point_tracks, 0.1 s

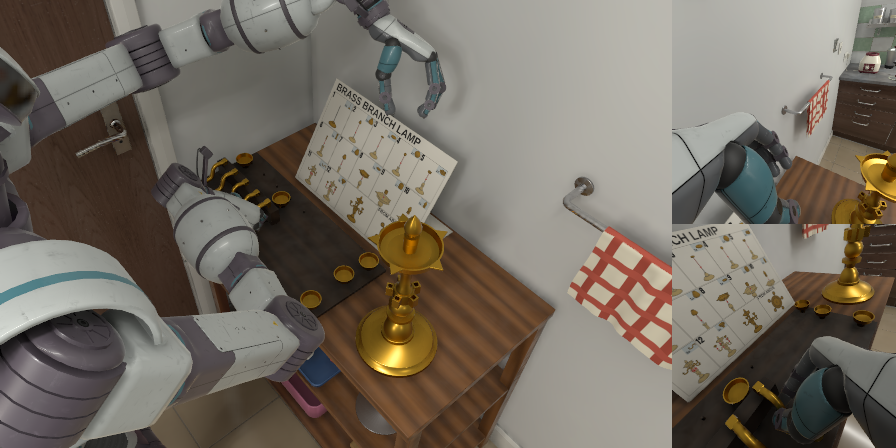R -207 -23 1454, 12 7 99, 85 50 -14, 0, tips 22 45 153, 25 71 155, 9 56 79. L 137 -228 1118, -3 93 36, -100 -5 4, 42, tips 22 -27 153, 34 -90 155, 9 -89 154. Base. Camera 1117, 0 -67 -74
0: (238.8, 209.2, 1.335)
1: (249.2, 211.9, 1.456)
2: (255.8, 215.9, 1.453)
3: (0.022, 0.045, 0.153)
4: (0.025, 0.071, 0.155)
5: (0.009, 0.056, 0.079)
10: (410.8, 40.0, 1.075)
11: (389.8, 104.4, 1.119)
12: (422.2, 105.7, 1.117)
13: (0.022, -0.027, 0.153)
14: (0.034, -0.090, 0.155)
15: (0.009, -0.089, 0.154)
base: (0.000, 0.000, 0.000)

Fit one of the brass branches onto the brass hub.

0: (238.7, 209.1, 1.335)
1: (249.1, 211.7, 1.456)
2: (255.9, 215.8, 1.453)
3: (0.024, 0.064, 0.146)
4: (0.028, 0.052, 0.147)
5: (0.009, 0.055, 0.080)
10: (410.8, 40.0, 1.075)
11: (389.9, 104.4, 1.119)
12: (422.2, 105.6, 1.117)
13: (0.022, -0.026, 0.153)
14: (0.034, -0.090, 0.154)
15: (0.009, -0.090, 0.154)
